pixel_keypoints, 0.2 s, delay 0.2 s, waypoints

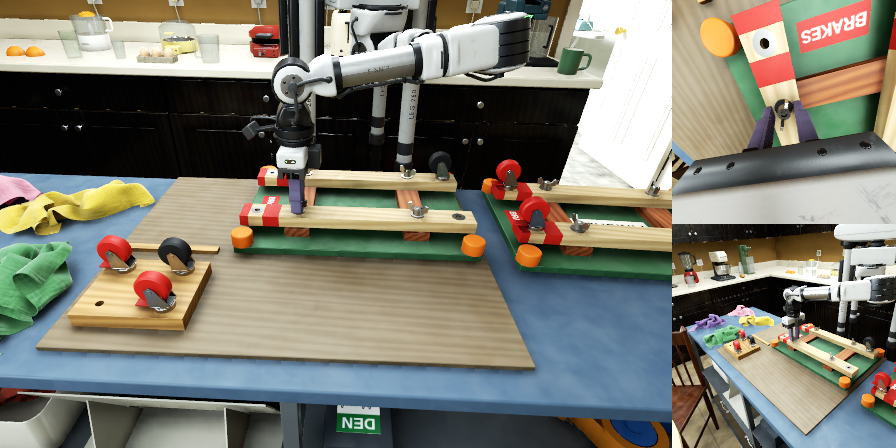R -73 -42 766, -1 85 53, 7 -53 85, 27. Base. Camera 1263, 2 -84 -54

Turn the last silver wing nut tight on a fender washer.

R458375495458476488463454502 B500500500
